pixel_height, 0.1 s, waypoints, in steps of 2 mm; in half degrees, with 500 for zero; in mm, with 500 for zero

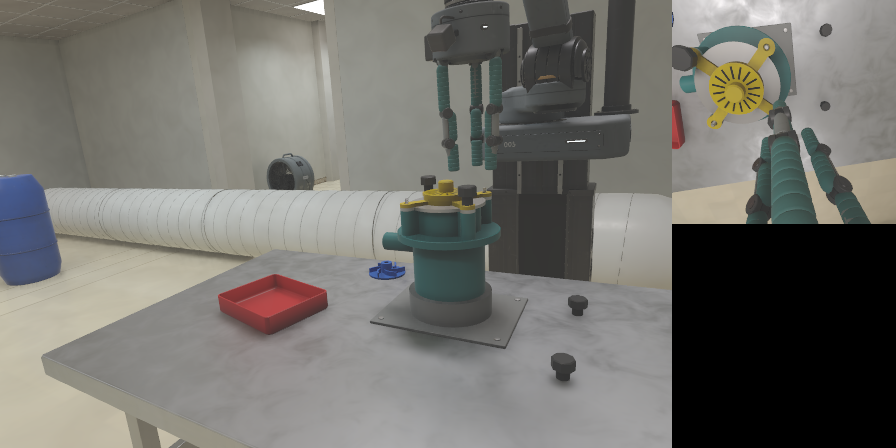R 191 77 640, 1 100 0, 100 -1 6, 42. Camera 1104, -2 23 97, 100 9 0

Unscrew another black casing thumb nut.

R467171505500521501500
